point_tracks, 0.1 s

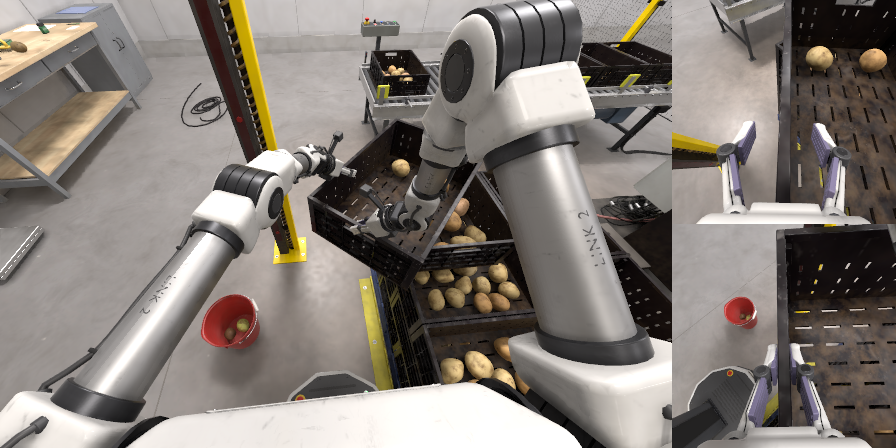R 65 9 708, -52 16 84, 60 -63 49, 13. L 29 -200 869, 45 -9 89, 80 47 -36, 70. Camera 1618, 0 -61 -79
0: (385.1, 219.0, 0.608)
1: (353.9, 229.7, 0.700)
2: (360.0, 222.6, 0.716)
10: (327.0, 163.7, 0.762)
11: (353.3, 172.8, 0.852)
12: (333.0, 163.1, 0.885)

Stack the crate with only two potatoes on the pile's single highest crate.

0: (385.2, 219.2, 0.607)
1: (355.1, 228.7, 0.702)
2: (358.9, 224.1, 0.712)
10: (325.0, 161.9, 0.754)
11: (351.9, 171.4, 0.843)
12: (331.4, 161.6, 0.876)
